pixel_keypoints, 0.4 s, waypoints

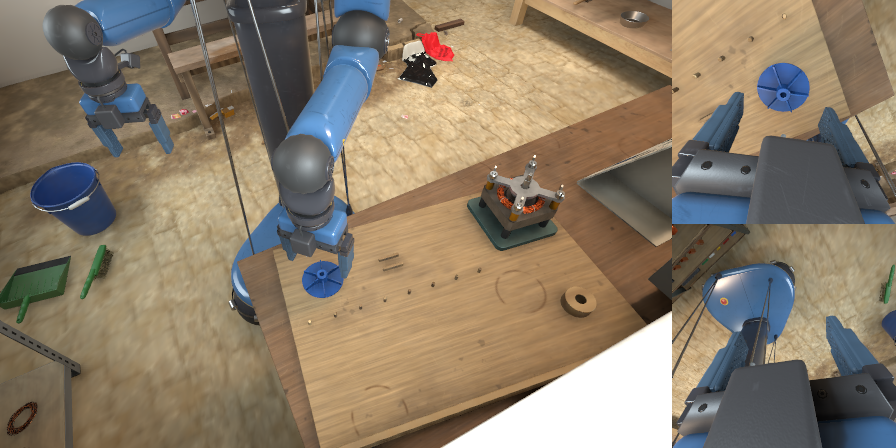R -385 -153 756, 6 62 79, -100 6 3, 94. L -29 61 660, 6 61 79, -92 -27 28, 90. Base. Camera 635, -6 -61 -79

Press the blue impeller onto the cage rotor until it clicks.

R275304500 L479519573465565556507586568 B500500500
